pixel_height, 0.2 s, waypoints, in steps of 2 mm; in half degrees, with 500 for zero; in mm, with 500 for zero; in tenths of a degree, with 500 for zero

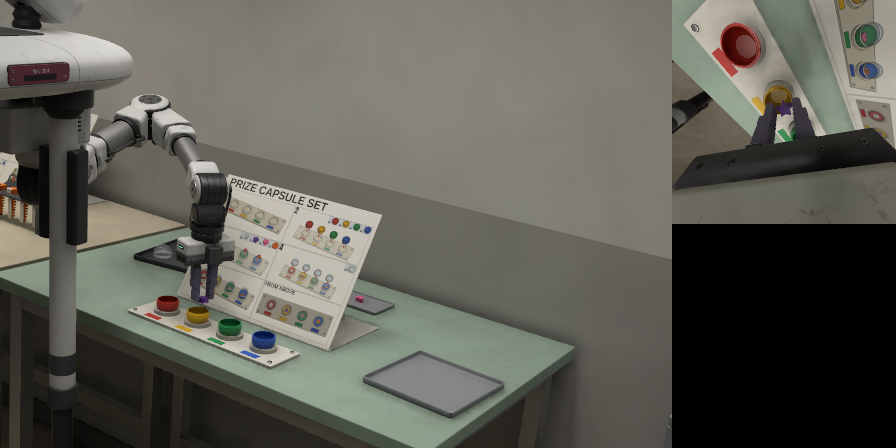R -210 679 1865, 0 100 1, 80 0 60, 23. Base. Camera 1610, 3 26 97, 100 -10 0

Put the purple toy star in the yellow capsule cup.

R198299459500501500499 B500500500
